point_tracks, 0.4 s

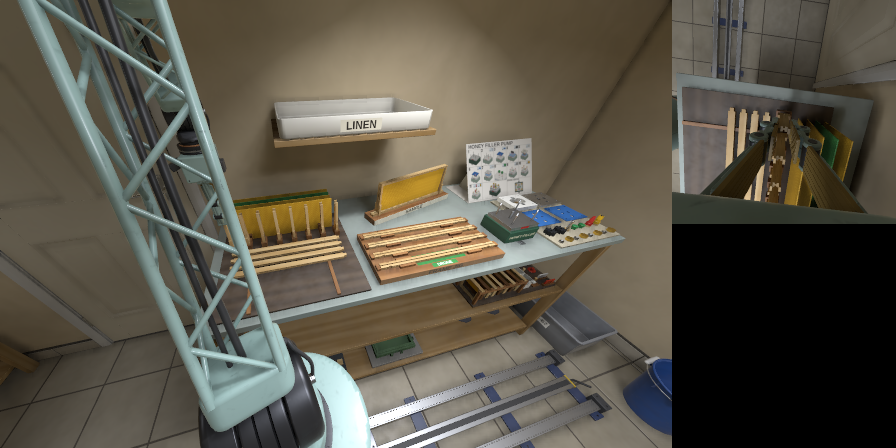R -407 -25 801, 0 80 60, -25 -58 77, 21. Base. Head -106 37. Camera 629, 0 -80 -60
0: (209.9, 185.8, 0.729)
1: (220.3, 219.2, 0.785)
2: (222.0, 212.8, 0.817)
base: (0.000, 0.000, 0.000)
head: (-1.846, 0.647)

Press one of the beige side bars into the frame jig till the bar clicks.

0: (208.1, 180.9, 0.719)
1: (219.0, 214.3, 0.779)
2: (220.3, 209.6, 0.802)
